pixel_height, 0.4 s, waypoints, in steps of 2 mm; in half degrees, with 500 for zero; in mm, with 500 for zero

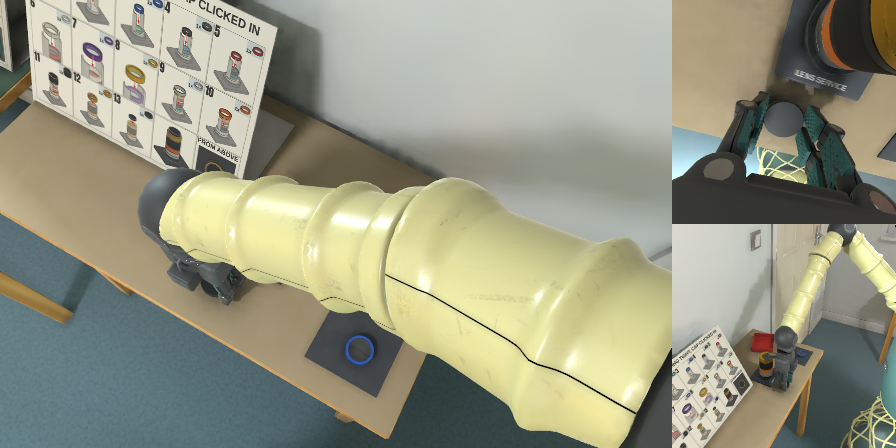R -126 695 217, 0 100 -1, 88 0 -47, 45. Camera 1460, 7 91 41, 100 -8 0

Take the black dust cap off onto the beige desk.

R216279378500500500491
